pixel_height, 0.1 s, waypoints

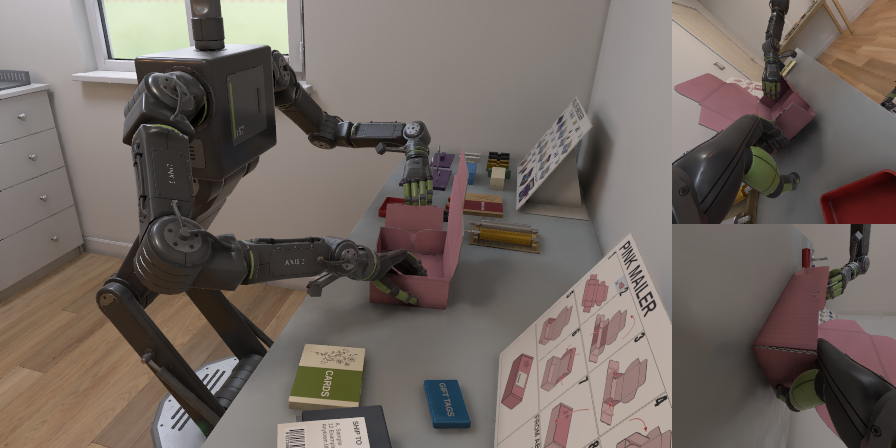R 153 568 865, 72 68 -14, 23 -5 97, 5, tips 13 37 123, 20 57 124, 4 58 124, -13 61 121, -27 60 110. L 203 532 1225, 9 95 -30, 23 27 94, 45, tips 15 -17 124, 21 -77 125, 4 -77 125, -12 -78 122, -27 -80 109. Base. Camera 590, 0 42 91, 100 1 0

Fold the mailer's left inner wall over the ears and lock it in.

R412303007498500496495t504512496i500497499m500498499r500501500l500498500 L412215068471505506501t500500500i500500500m500500501r500500500l500500500 B500500500
